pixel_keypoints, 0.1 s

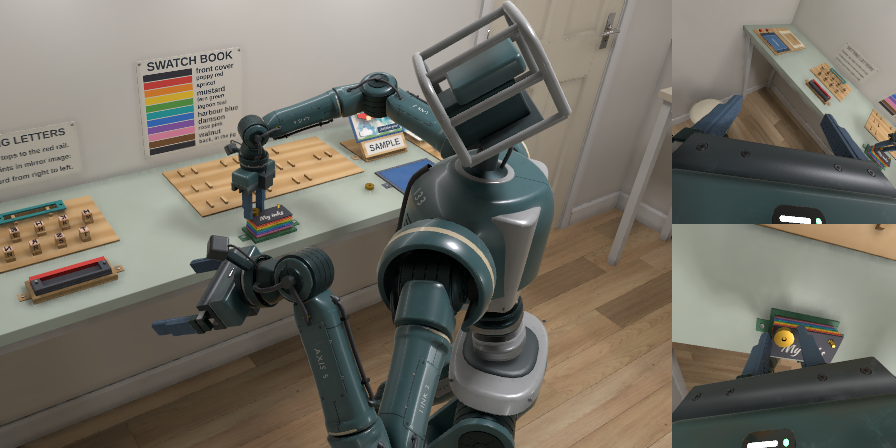R -198 -34 1630, -6 84 54, 51 -44 74, 37. L -217 101 956, -85 18 49, 28 -65 71, 110. Base. Camera 934, 7 -84 -54

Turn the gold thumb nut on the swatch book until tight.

R417412500410486498426469502 L413588500 B500500500
